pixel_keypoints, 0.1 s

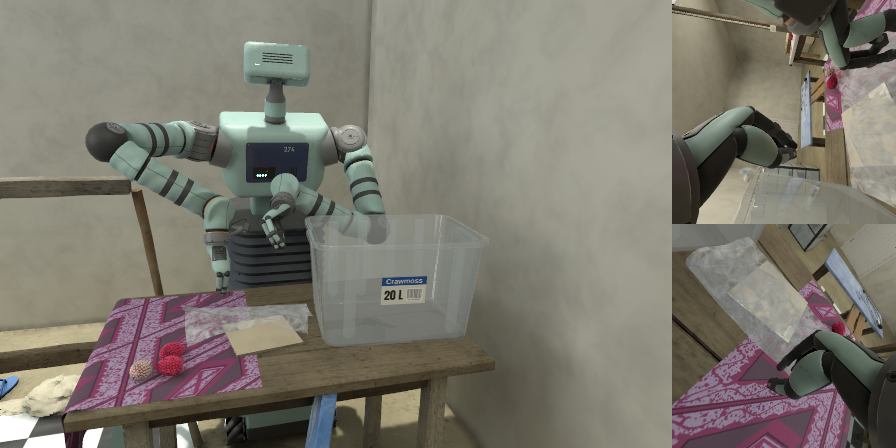R -286 164 1142, -12 87 48, 24 50 -83, 6, tips 12 25 104, 13 52 105, 5 36 63. L -135 51 1088, 34 87 -36, 51 16 85, 0, tips 12 -35 104, 18 -42 105, 3 -41 105. Camera 1109, 2 -97 -24

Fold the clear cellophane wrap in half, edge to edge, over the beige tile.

R387536500387590503387601497t500500500i500500500m500500500 L429493512446558518441556518t501498499i500502499m501500500
